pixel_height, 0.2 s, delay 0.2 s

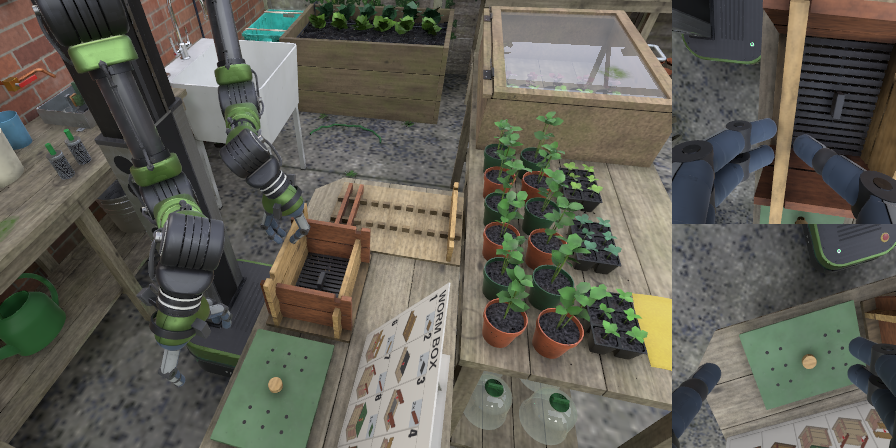R -261 627 330, -6 99 11, 43 -7 90, 99, tips 0 -59 145, 12 58 147, -12 58 147. L -146 678 634, -7 100 2, 97 8 -25, 14, tips 0 16 145, 12 -14 147, -12 -15 146. Base. Camera 864, -3 71 70, 100 4 0

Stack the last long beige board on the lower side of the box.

R200347238t500500500i500500500m500500500 L316214225500500500505t500503500i500497500m500497500 B500500500
